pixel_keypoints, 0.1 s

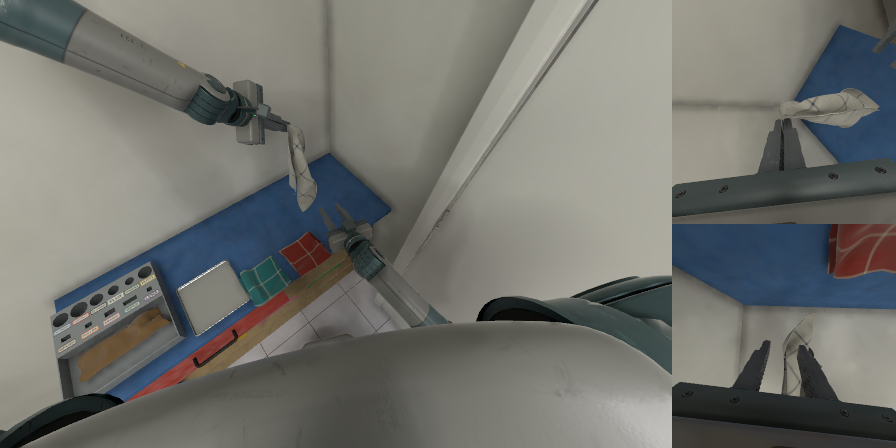R -20 -48 803, -42 -58 69, -90 32 -28, 45. L -146 -278 678, 38 -17 91, -1 98 19, 2. Base. Head -12 58. Camera 1606, 0 -53 -85

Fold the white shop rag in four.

R506507491497472488482480491 L419339500448358499448350501 B500500500
